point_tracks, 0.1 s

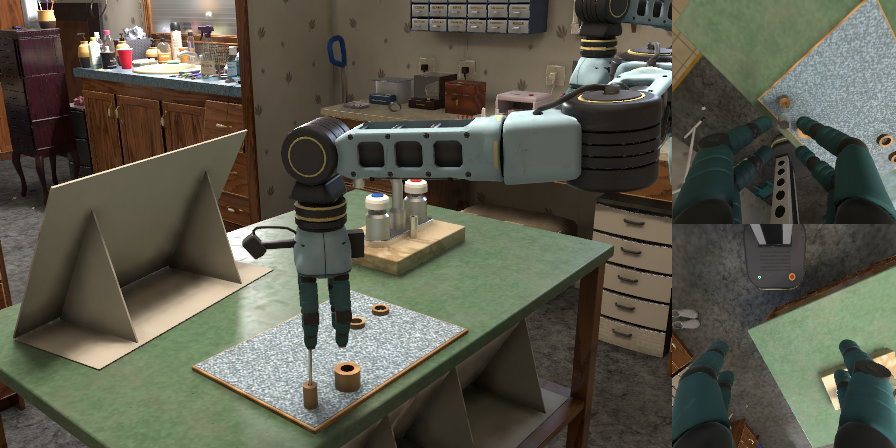R 454 -162 1289, 3 95 32, -90 16 -40, 112, tips 19 -66 131, 19 66 131, -19 66 131, -19 -66 131. L -14 127 879, 2 95 32, -11 -32 94, 25, tips 18 21 131, 19 -21 131, -19 -21 131, -19 21 131. Base. Camera 1356, -3 -95 -32
0: (596.1, 63.0, 1.251)
1: (618.2, 127.6, 1.315)
2: (561.5, 135.9, 1.263)
3: (0.019, -0.066, 0.131)
4: (0.019, 0.066, 0.131)
5: (-0.019, 0.066, 0.131)
6: (-0.019, -0.066, 0.131)
10: (320.6, 234.1, 0.841)
11: (322.0, 319.1, 0.900)
12: (325.4, 335.9, 0.858)
13: (0.018, 0.021, 0.131)
14: (0.019, -0.021, 0.131)
15: (-0.019, -0.021, 0.131)
16: (-0.019, 0.021, 0.131)
base: (0.000, 0.000, 0.000)

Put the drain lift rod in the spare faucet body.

0: (596.2, 63.0, 1.250)
1: (618.3, 127.6, 1.315)
2: (561.6, 135.9, 1.263)
10: (321.1, 238.9, 0.842)
11: (322.8, 325.3, 0.897)
12: (325.5, 338.4, 0.864)
13: (0.018, 0.016, 0.131)
14: (0.019, -0.016, 0.131)
15: (-0.019, -0.016, 0.131)
16: (-0.019, 0.016, 0.131)
